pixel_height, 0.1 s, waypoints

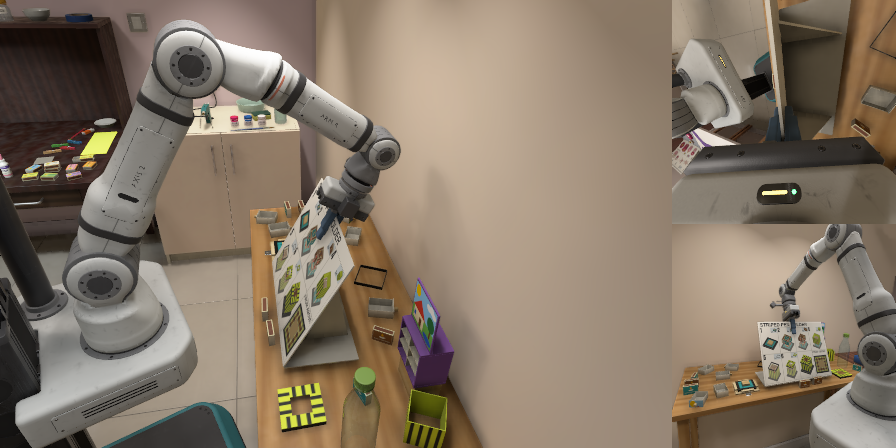R -13 513 742, -47 88 -8, 86 48 17, 2. Base. Camera 734, 2 55 84, 100 -3 0

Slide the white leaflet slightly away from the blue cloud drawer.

R316231219500500500501 B500500500
